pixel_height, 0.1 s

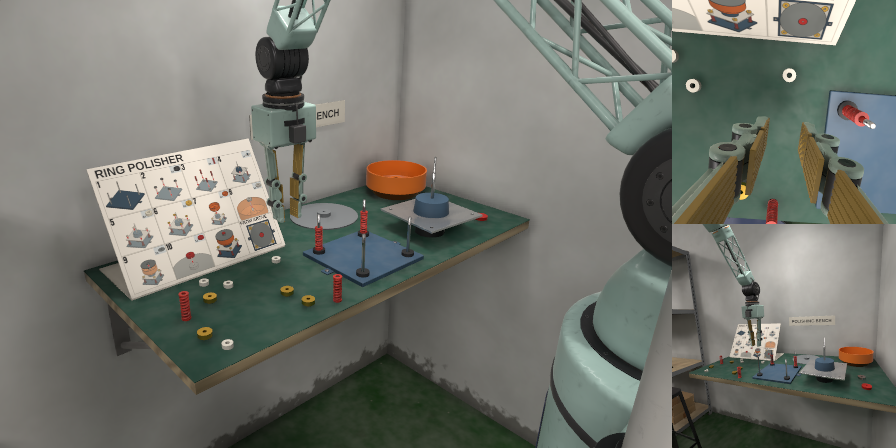R -110 463 1173, 0 100 1, 78 -1 63, 34. Base. Camera 625, 0 39 92, 100 -1 0

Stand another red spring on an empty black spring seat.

R269216156499500501500 B500500500
